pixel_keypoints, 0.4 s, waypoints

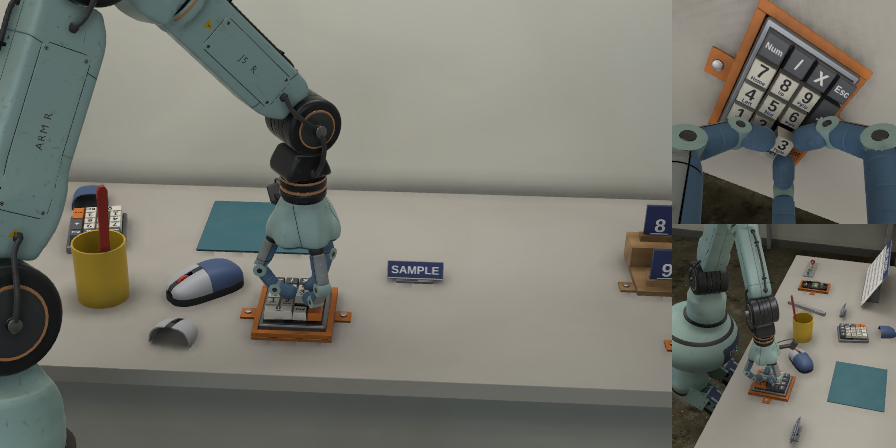R -43 97 1480, -1 90 45, 100 4 -5, 17, tips 0 -16 132, 14 8 132, -14 8 132. Base. Camera 1592, 0 -89 -45

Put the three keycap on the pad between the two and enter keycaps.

R466490500454609501478611501t500501500i499499500m501500499 B500500500
